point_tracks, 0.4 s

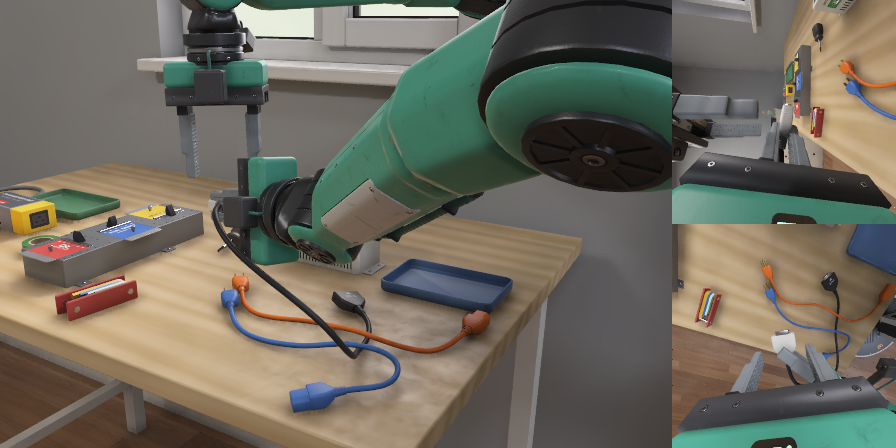R -133 -69 782, 2 96 27, 100 -1 -5, 62. L -133 -21 777, -64 -6 77, 2 99 10, 13. Camera 392, 0 -95 -30
0: (215.1, 60.9, 0.749)
1: (188.2, 165.6, 0.784)
2: (256.5, 164.7, 0.780)
10: (280.4, 210.1, 0.685)
11: (222.3, 218.9, 0.779)
12: (221.3, 191.1, 0.776)

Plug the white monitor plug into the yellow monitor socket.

0: (217.6, 96.7, 0.760)
1: (192.1, 198.6, 0.796)
2: (259.4, 197.4, 0.790)
10: (280.0, 210.2, 0.685)
11: (221.6, 213.6, 0.778)
12: (221.1, 196.6, 0.776)
